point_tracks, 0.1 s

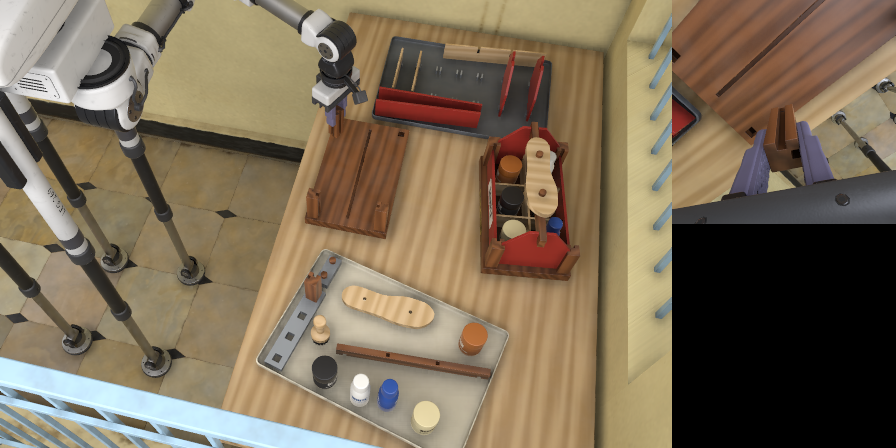R 0 -249 1499, 0 53 85, -64 65 -41, 26. Base. Camera 1279, 0 -52 -85
0: (335.1, 77.5, 1.397)
1: (341.4, 109.2, 1.508)
2: (328.8, 120.8, 1.489)
base: (0.000, 0.000, 0.000)

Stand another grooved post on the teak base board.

0: (338.5, 68.2, 1.437)
1: (339.9, 101.9, 1.545)
2: (336.8, 107.8, 1.535)
